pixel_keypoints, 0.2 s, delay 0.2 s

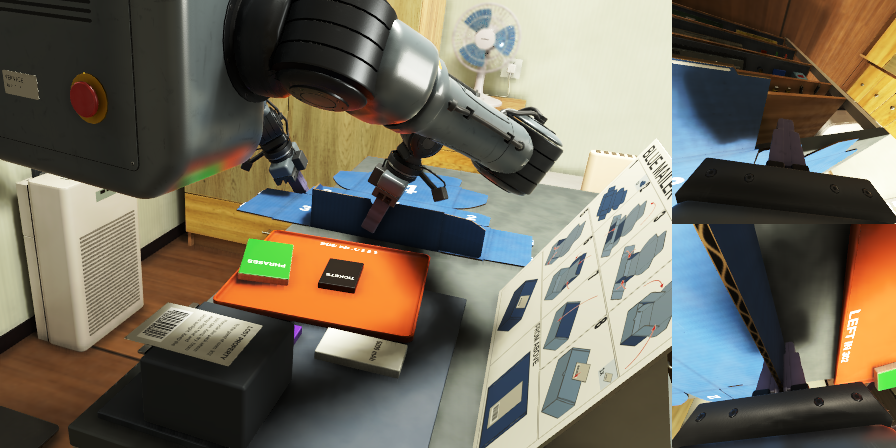R 70 -1 1172, -42 78 46, -32 34 -88, 7. L -77 -74 1431, 39 69 60, 17 -70 69, 0. Base. Camera 1403, 7 -92 -38

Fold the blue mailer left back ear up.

R562427501535498498532503503 L460366478482421479481429479 B500500500
